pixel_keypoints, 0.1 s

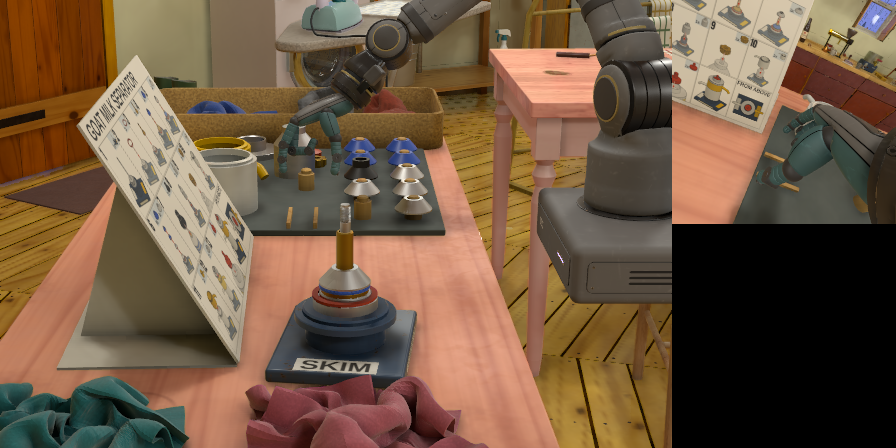R -40 -84 1631, -6 99 -9, -99 -5 15, 43, tips 13 1 105, 13 77 105, 5 37 62. Base. Camera 1343, 0 -95 -31

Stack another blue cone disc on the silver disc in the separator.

R488281544499397543460394546t500500500i500500500m500500500 B500500500
